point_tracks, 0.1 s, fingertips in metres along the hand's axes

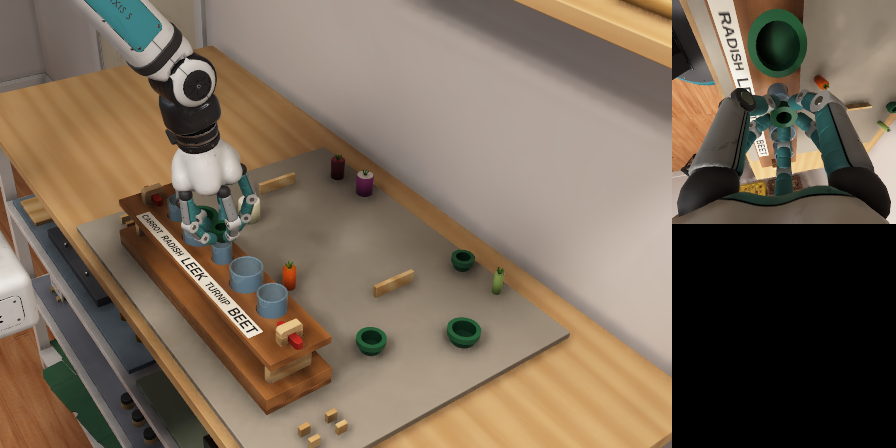R -171 4 1222, 12 78 62, 93 13 -34, 27, tips 0 -22 147, 20 -6 147, 13 17 147, -13 17 146, -22 -7 147. Base. Camera 1729, 4 -82 -58
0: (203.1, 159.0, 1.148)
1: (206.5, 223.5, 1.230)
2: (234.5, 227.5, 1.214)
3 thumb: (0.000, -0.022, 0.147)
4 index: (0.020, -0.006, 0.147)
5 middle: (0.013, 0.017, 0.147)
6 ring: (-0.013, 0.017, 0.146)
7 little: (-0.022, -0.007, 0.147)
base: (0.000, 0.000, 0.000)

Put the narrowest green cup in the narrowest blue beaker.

0: (204.1, 159.1, 1.150)
1: (210.9, 224.5, 1.229)
2: (230.2, 227.4, 1.219)
3 thumb: (0.000, -0.013, 0.143)
4 index: (0.008, -0.003, 0.141)
5 middle: (0.004, 0.007, 0.140)
6 ring: (-0.005, 0.008, 0.141)
7 little: (-0.008, -0.003, 0.141)
